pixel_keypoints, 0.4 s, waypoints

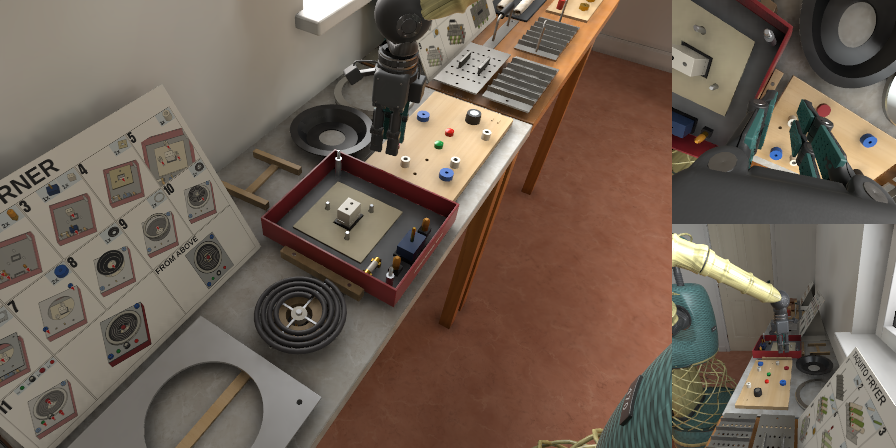R 95 -158 920, -3 68 73, 35 -68 64, 29. Camera 664, 1 -67 -74

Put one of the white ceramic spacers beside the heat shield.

R563287532553383529559360528
